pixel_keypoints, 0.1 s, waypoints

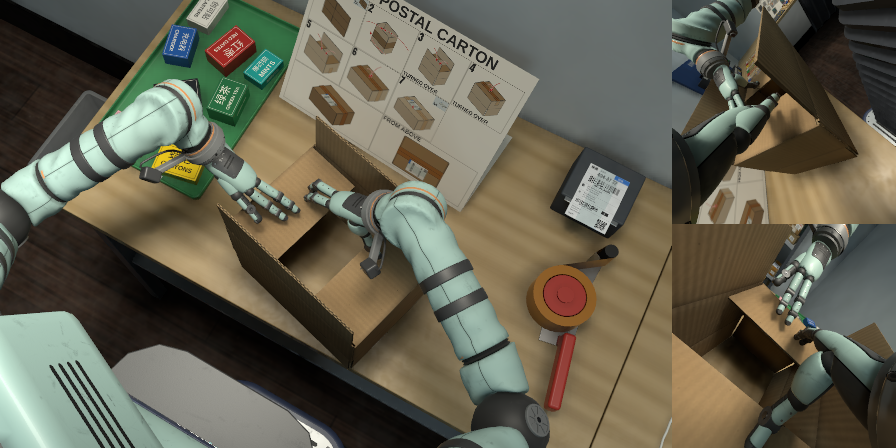R 10 7 1115, -7 41 91, -73 -65 23, 81, tips 12 -31 89, 18 110 90, 3 112 90. L -147 -42 1122, -3 34 94, -92 -38 11, 23, tips 47 -87 63, 22 -117 86, 3 -129 86. Base. Camera 1245, 1 -35 -94

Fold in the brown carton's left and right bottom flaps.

R512455502529538502482475501t501500501i500500500m500497503 L370370449382425454411438446t500500500i500496495m501500500 B500500500
